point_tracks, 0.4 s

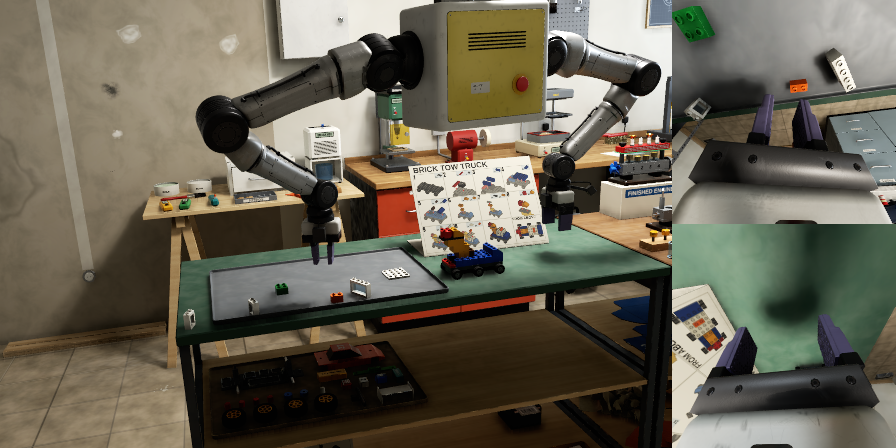R 663 -3 1849, 6 96 26, 22 24 -94, 76. L -32 89 1599, 6 96 26, 99 -2 -15, 27. Camera 1436, -6 -96 -26
0: (556.9, 182.8, 1.818)
1: (546.6, 218.2, 1.895)
2: (564.7, 225.9, 1.803)
10: (319.5, 212.5, 1.568)
11: (331.4, 257.1, 1.596)
12: (313.8, 257.3, 1.603)

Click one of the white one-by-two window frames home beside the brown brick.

0: (556.8, 182.8, 1.818)
1: (546.6, 218.2, 1.894)
2: (564.6, 225.9, 1.803)
10: (285.3, 225.2, 1.539)
11: (298.2, 269.4, 1.574)
12: (280.0, 271.5, 1.567)
